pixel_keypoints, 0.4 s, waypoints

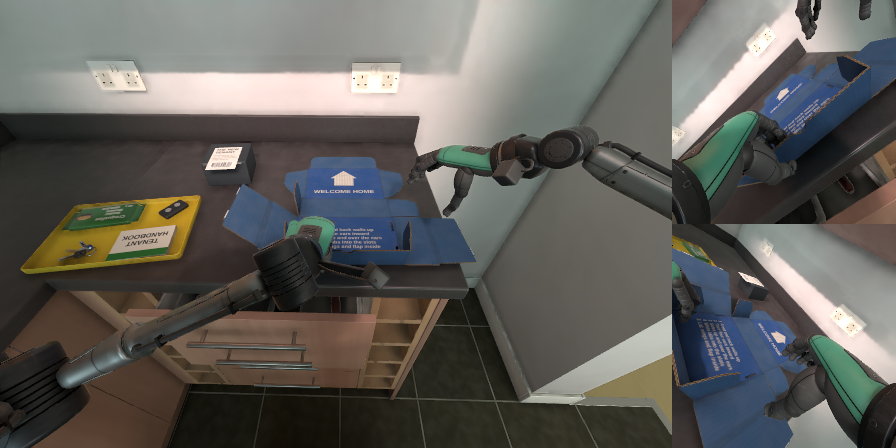R 190 -61 541, -23 58 78, -60 -72 35, 80, tips 15 -1 125, 21 94 126, 4 94 125, -13 95 122, -27 93 108. L -25 61 517, 0 49 87, -14 86 -49, 23, tips 15 -27 125, 21 -65 125, 4 -65 125, -12 -66 122, -27 -67 109. Base. Head 2 40. Camera 455, 0 -72 -69

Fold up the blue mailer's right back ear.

R622385528610481522570433519t500500500i500500500m500500500r500500500l499503499 L483501499485555507487536492t500492500i500509500m500508500r500509500l500507500 B500500500 E500500
